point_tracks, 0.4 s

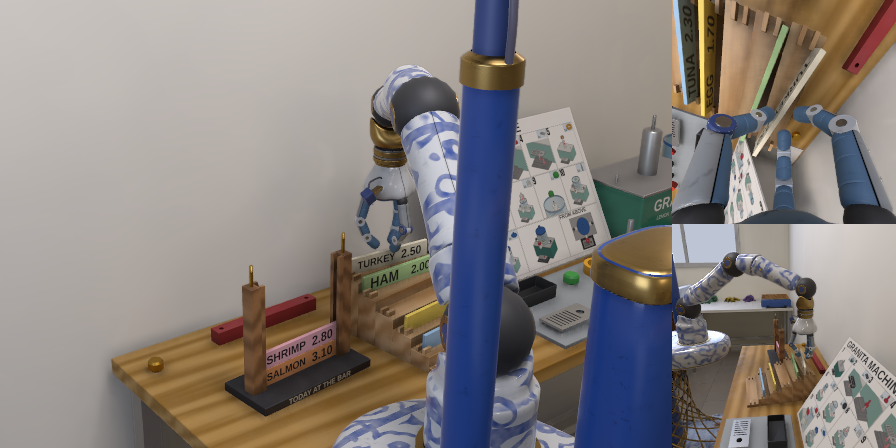R 92 30 1797, -2 92 38, -55 -33 77, 26, tips 0 -21 146, 18 11 147, -18 10 147. Base. Camera 865, 1 -92 -38
0: (388.7, 176.8, 1.752)
1: (393.8, 244.1, 1.780)
2: (378.8, 235.4, 1.815)
3: (0.000, -0.021, 0.146)
4: (0.018, 0.011, 0.147)
5: (-0.018, 0.010, 0.147)
base: (0.000, 0.000, 0.000)

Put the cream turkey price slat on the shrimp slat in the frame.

0: (388.6, 185.3, 1.757)
1: (391.0, 250.6, 1.791)
2: (381.3, 244.9, 1.814)
3: (0.000, -0.013, 0.146)
4: (0.011, 0.006, 0.146)
5: (-0.012, 0.006, 0.146)
